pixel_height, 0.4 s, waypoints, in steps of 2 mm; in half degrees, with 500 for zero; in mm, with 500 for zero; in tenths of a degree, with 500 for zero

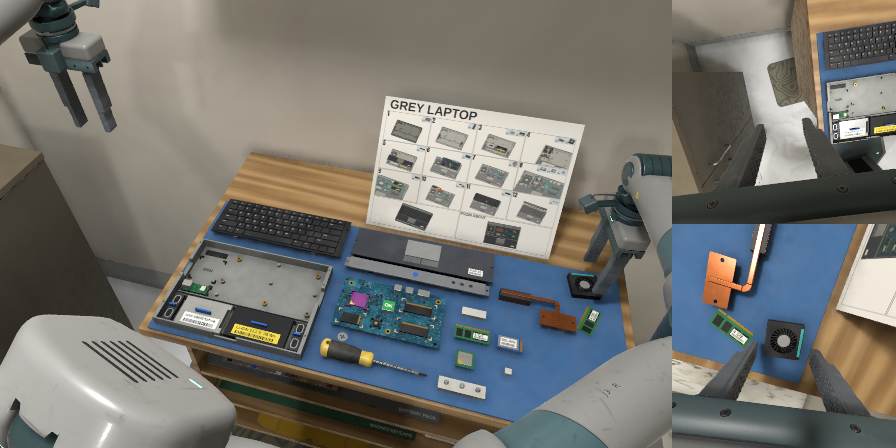R 530 817 654, 0 100 -1, 13 0 99, 74. L -452 541 795, 0 100 0, 96 -1 -27, 52. Base. Camera 1696, 0 72 70, 100 0 0

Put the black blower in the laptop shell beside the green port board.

R588283421500499501500 L094120577 B500500500
